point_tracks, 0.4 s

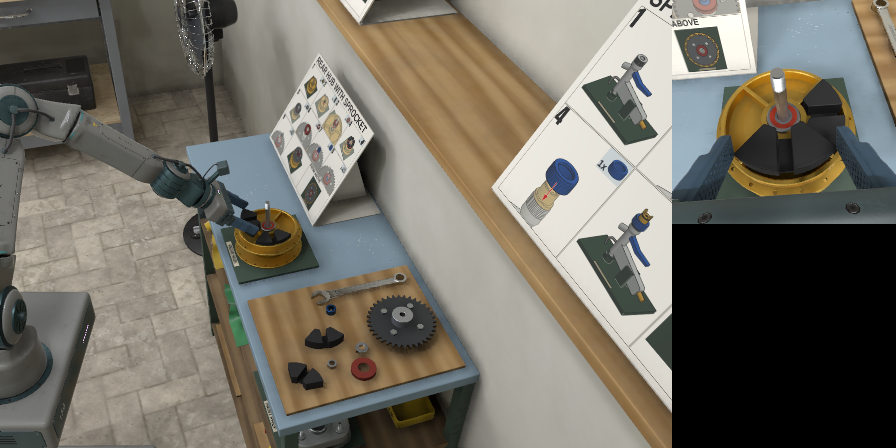R -210 -18 1698, 67 36 65, 34 63 -70, 86. Base. Camera 2067, 4 -75 -66
0: (206.3, 196.0, 1.620)
1: (240.7, 201.8, 1.735)
2: (251.9, 229.7, 1.661)
base: (0.000, 0.000, 0.000)

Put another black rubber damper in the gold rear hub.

0: (206.8, 202.3, 1.632)
1: (241.5, 208.9, 1.744)
2: (251.6, 234.2, 1.677)
